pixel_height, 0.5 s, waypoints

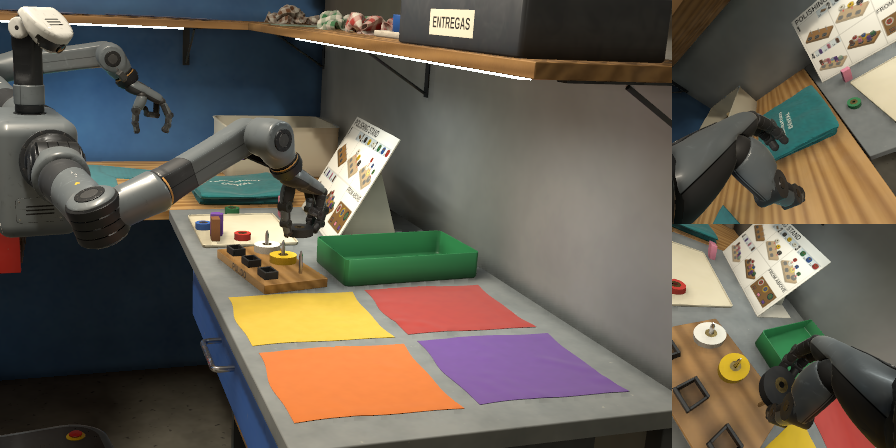R -53 431 1694, 0 100 1, 69 0 72, 51, tips 17 13 124, 27 81 125, 6 79 124, -13 42 57. L -502 341 2390, 1 100 1, -87 1 -49, 65, tips 17 -6 124, 27 -87 124, 6 -88 124, -13 -40 67. Base. Camera 549, 1 24 97, 100 -5 0

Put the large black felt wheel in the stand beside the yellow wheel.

R301235102499500500485t501516498i499491499m500492498r500499500 L150127208501501500501t500500500i500500500m500500500r500500500
